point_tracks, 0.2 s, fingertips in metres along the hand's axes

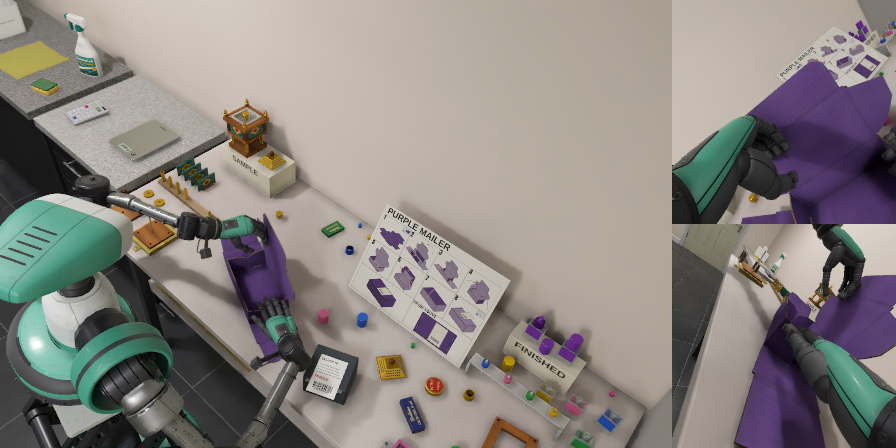R -185 325 1663, -18 39 90, -34 -89 31, 29, tips 56 104 74, 27 144 96, 5 153 102, -18 145 97, -40 125 83. L -232 65 1686, 40 53 75, -85 51 10, 29, tips 15 -25 124, 21 -69 125, 4 -69 125, -13 -70 122, -27 -71 110. Base. Camera 2267, 5 -70 -71
0: (275.2, 325.2, 1.554)
1: (274.1, 342.7, 1.655)
2: (269.0, 326.6, 1.670)
3 thumb: (0.056, 0.104, 0.074)
4 index: (0.027, 0.144, 0.096)
5 middle: (0.005, 0.153, 0.102)
6 ring: (-0.018, 0.145, 0.097)
7 little: (-0.040, 0.125, 0.083)
10: (234.6, 223.7, 1.596)
11: (249.3, 249.2, 1.688)
12: (263.3, 240.8, 1.683)
13 thumb: (0.015, -0.025, 0.124)
14 index: (0.021, -0.069, 0.125)
15 middle: (0.004, -0.069, 0.125)
16 ring: (-0.013, -0.070, 0.122)
17 little: (-0.027, -0.071, 0.110)
base: (0.000, 0.000, 0.000)

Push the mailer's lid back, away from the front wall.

0: (275.4, 325.5, 1.559)
1: (274.2, 343.9, 1.658)
2: (269.0, 328.1, 1.674)
4 index: (0.027, 0.143, 0.098)
6 ring: (-0.017, 0.138, 0.105)
7 little: (-0.041, 0.126, 0.082)
10: (233.3, 219.5, 1.606)
11: (246.9, 246.3, 1.696)
12: (261.4, 239.0, 1.690)
14 index: (0.021, -0.070, 0.125)
15 middle: (0.003, -0.070, 0.125)
17 little: (-0.028, -0.071, 0.110)
